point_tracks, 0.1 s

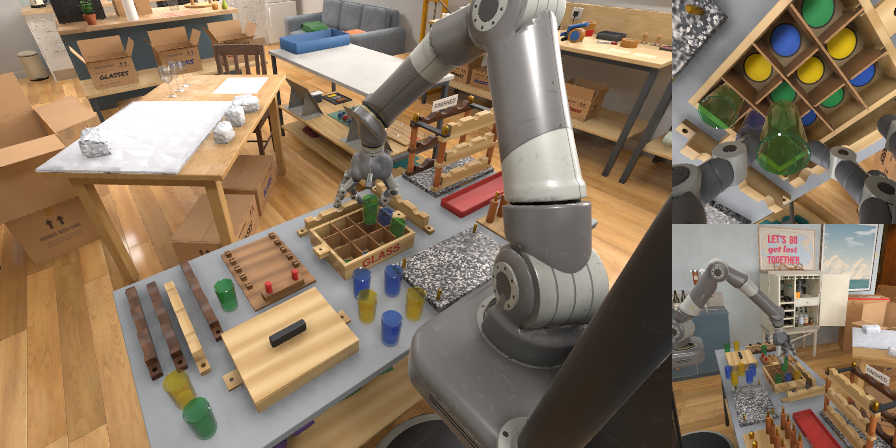R 102 -73 1092, 4 67 75, -98 -12 17, 42, tips 0 -34 176, 30 94 176, 0 31 178, -30 95 176. Base. Camera 784, -3 -79 -62
0: (370.8, 166.5, 1.003)
1: (380.1, 199.3, 1.087)
2: (359.3, 197.0, 1.097)
3: (0.000, -0.034, 0.176)
4: (0.030, 0.094, 0.176)
5: (0.000, 0.031, 0.178)
6: (-0.030, 0.095, 0.176)
base: (0.000, 0.000, 0.000)

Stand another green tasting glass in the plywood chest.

0: (370.6, 168.3, 1.008)
1: (377.2, 200.6, 1.093)
2: (361.6, 198.9, 1.101)
3: (0.000, -0.020, 0.172)
5: (0.000, 0.008, 0.171)
